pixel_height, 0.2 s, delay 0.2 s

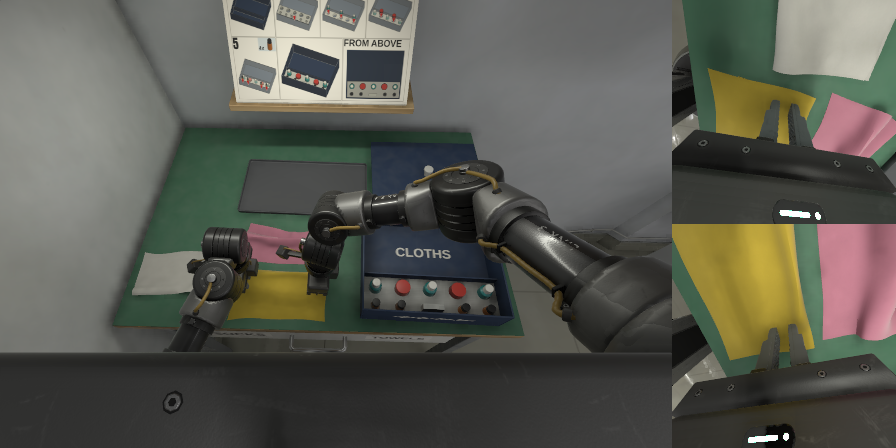R -53 773 275, -13 99 1, 2 0 100, 14. L -234 774 281, -7 100 1, 3 0 100, 14. Base. Head 0 60. Camera 788, 0 86 50, 100 0 0

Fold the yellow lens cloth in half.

R315276013500500500499 L245274013500500500500 B500500500 E501500
